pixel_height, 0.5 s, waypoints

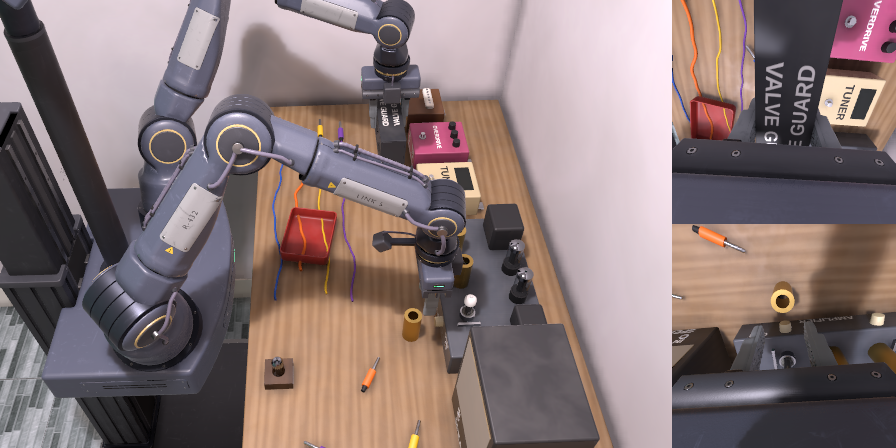R 150 928 655, 0 100 0, -4 0 100, 44. L 98 857 1046, 0 100 0, 100 0 4, 49. Base. Camera 1050, -1 75 66, 100 1 0

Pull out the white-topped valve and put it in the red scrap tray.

R469295122500500500500 L387120192500500500490 B500500500
